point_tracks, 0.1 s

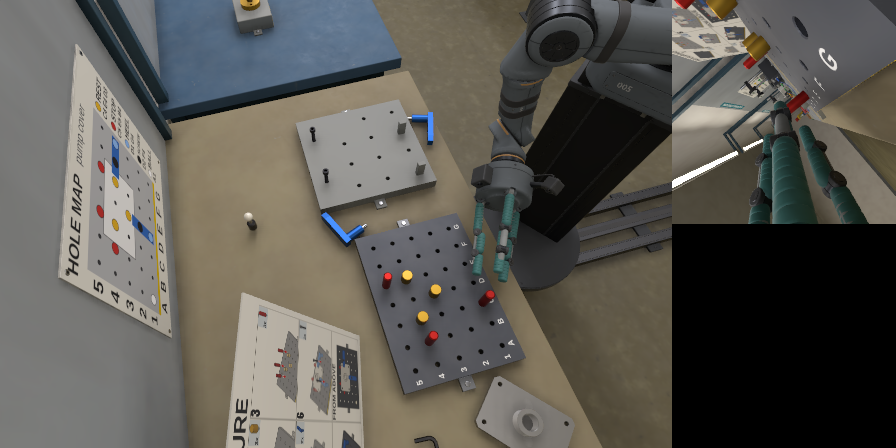R 281 81 711, -26 90 -34, 1 36 93, 38. Base. Camera 1606, -4 -47 -88
0: (500.1, 208.4, 0.752)
1: (498.2, 263.8, 0.684)
2: (486.4, 272.0, 0.738)
base: (0.000, 0.000, 0.000)

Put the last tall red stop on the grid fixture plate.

0: (505.8, 201.0, 0.722)
1: (501.4, 264.6, 0.675)
2: (487.3, 266.2, 0.732)
